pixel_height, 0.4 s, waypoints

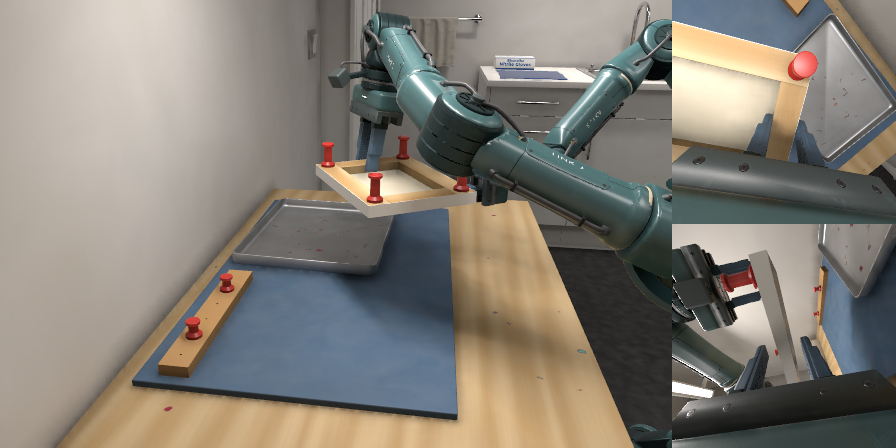R 170 275 915, -93 1 -37, 1 100 0, 46. L 52 265 968, -15 99 -6, -35 0 94, 31. Base. Camera 457, 0 36 93, 100 0 0

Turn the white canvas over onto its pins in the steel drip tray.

R424176183500499500500 L366160193499500500469 B500500500
